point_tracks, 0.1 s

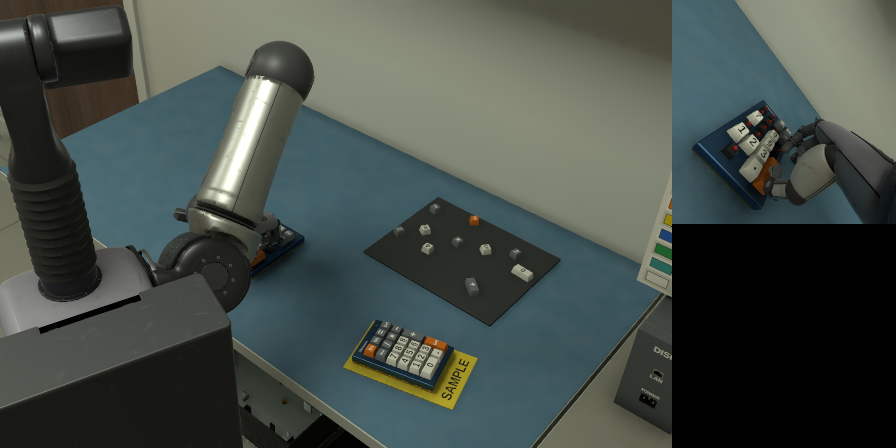R -131 47 1466, 9 71 70, 65 -57 50, 10, tips 14 22 91, 15 55 92, 6 36 62, -8 34 55. Base. Camera 1787, 1 -78 -62
0: (250.8, 200.3, 1.382)
1: (255.4, 254.3, 1.459)
2: (267.2, 244.3, 1.474)
3: (0.014, 0.022, 0.091)
4: (0.015, 0.055, 0.092)
5: (0.006, 0.036, 0.062)
6: (-0.008, 0.034, 0.055)
base: (0.000, 0.000, 0.000)

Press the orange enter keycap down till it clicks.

0: (250.9, 205.9, 1.389)
1: (255.8, 259.3, 1.466)
2: (267.1, 249.6, 1.480)
3: (0.014, 0.023, 0.090)
4: (0.015, 0.052, 0.091)
